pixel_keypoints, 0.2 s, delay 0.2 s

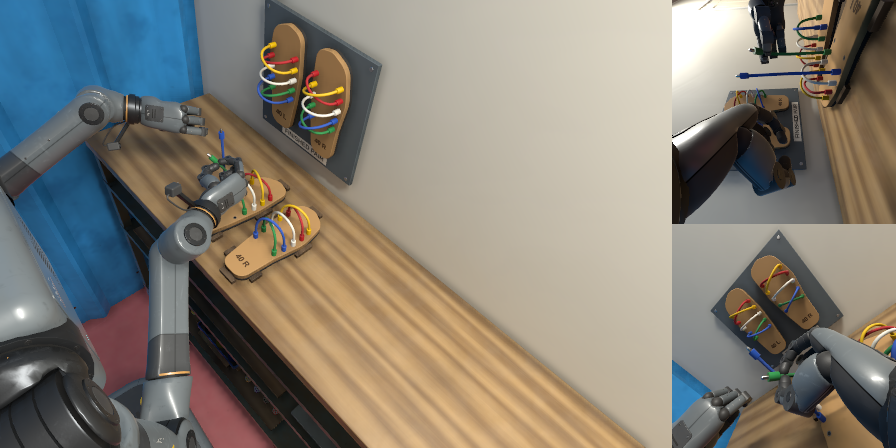R -253 -134 889, -39 -65 65, 92 -25 29, 0, tips 18 36 107, 24 50 108, 6 45 63, -14 43 56. L -337 -241 998, 45 -13 88, -88 -22 41, 8, tips 17 -29 107, 25 -64 109, 6 -44 75, -13 -40 66. Base. Camera 779, 15 -64 -75

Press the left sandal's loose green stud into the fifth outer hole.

R377441492370417522378411517t503519489i498483486m500500500r500500500 L322345500t500500500i500500500m500500500r500500500
